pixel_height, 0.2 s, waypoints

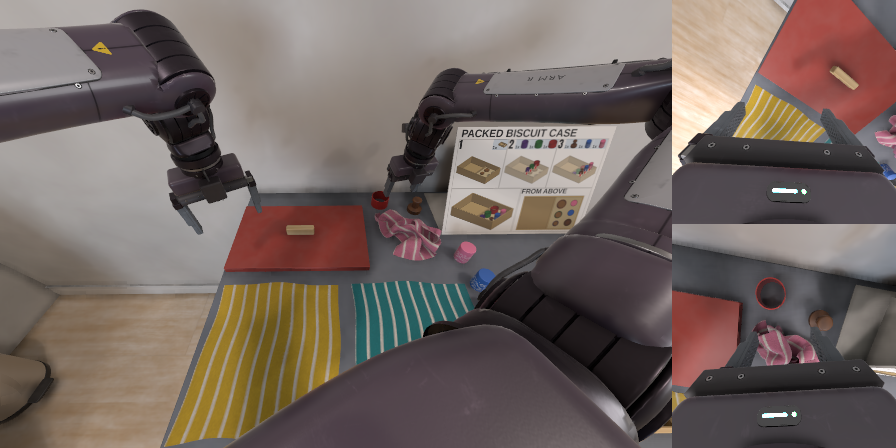R 188 421 510, -6 97 22, 96 0 26, 75. L -222 336 321, 0 100 0, 87 0 50, 110. Base. Head -30 48. Camera 534, 0 75 67, 100 0 0

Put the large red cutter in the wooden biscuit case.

R390187094505504501500 L228215198 B500500500 E501500
